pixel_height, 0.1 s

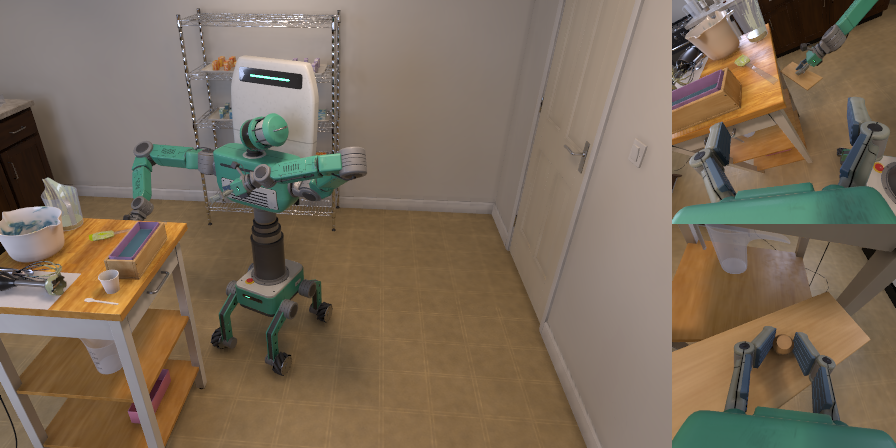R -940 1135 1729, -25 55 -80, -95 0 30, 22. L -459 821 1633, -91 41 9, 15 12 98, 116. Base. Camera 1372, 0 50 86, 100 0 0

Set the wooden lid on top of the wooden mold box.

R120234285500497500479 L216194552500500500500 B500500500
